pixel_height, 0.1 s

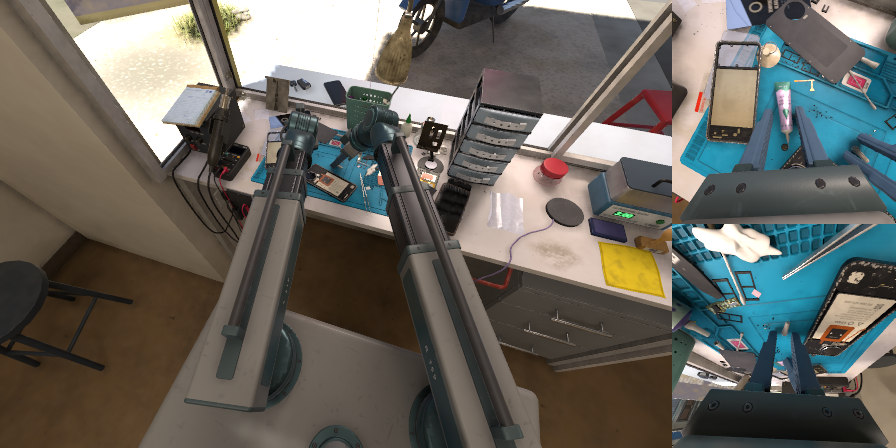R 3 651 640, -44 85 29, -55 0 -84, 20. L -105 650 673, -12 85 52, 98 1 21, 33. Camera 672, 0 85 53, 100 0 0

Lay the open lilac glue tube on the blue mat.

R336160025502500503500 L302153023502500500500
